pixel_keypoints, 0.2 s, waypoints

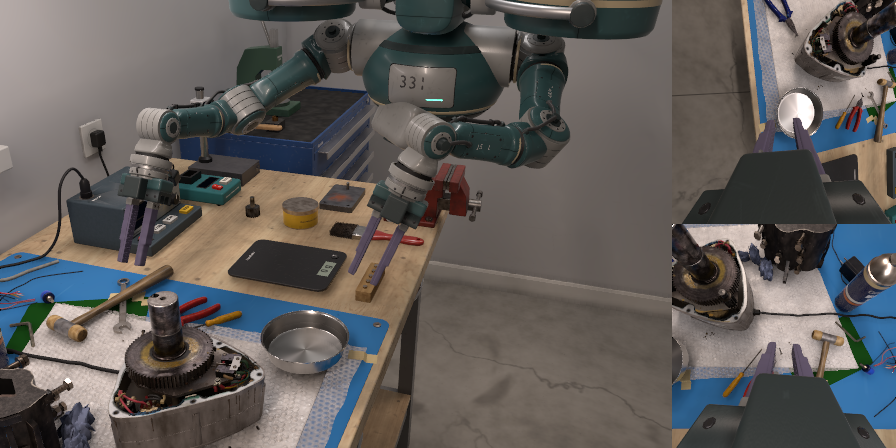R -346 56 1077, -18 98 -4, -93 -16 32, 23. L 46 74 982, -40 88 26, -89 -44 11, 26. Camera 678, 1 -90 -44

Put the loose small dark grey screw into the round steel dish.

R313464509 L560488511515578510541598510
